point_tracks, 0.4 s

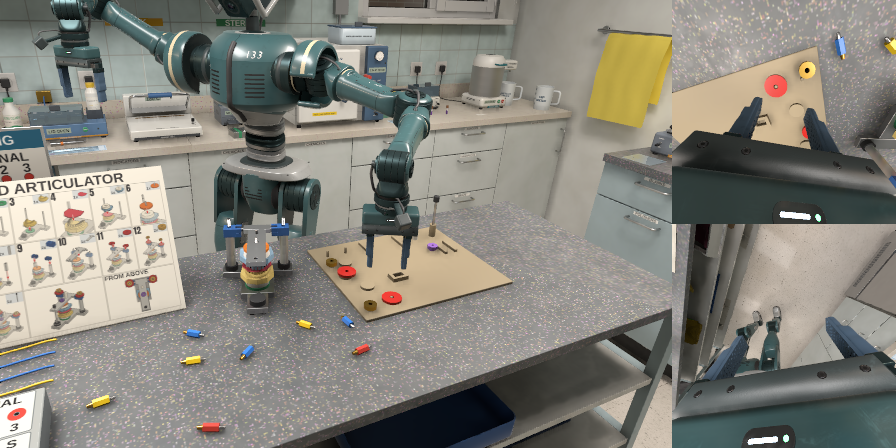R -657 -338 1271, -3 90 43, -92 -20 35, 110. L 106 78 1015, -2 90 44, -100 -5 6, 59. Base. Camera 600, 3 -90 -43
0: (74.8, 45.2, 1.220)
1: (102.5, 96.4, 1.248)
2: (65.9, 91.3, 1.294)
10: (390.0, 208.1, 0.962)
11: (366.8, 259.3, 1.017)
12: (404.9, 261.5, 1.013)
base: (0.000, 0.000, 0.000)

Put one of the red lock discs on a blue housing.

0: (74.7, 45.3, 1.220)
1: (102.4, 96.5, 1.248)
2: (65.8, 91.4, 1.294)
10: (397.5, 231.1, 0.983)
11: (374.6, 280.3, 1.037)
12: (412.0, 282.7, 1.032)
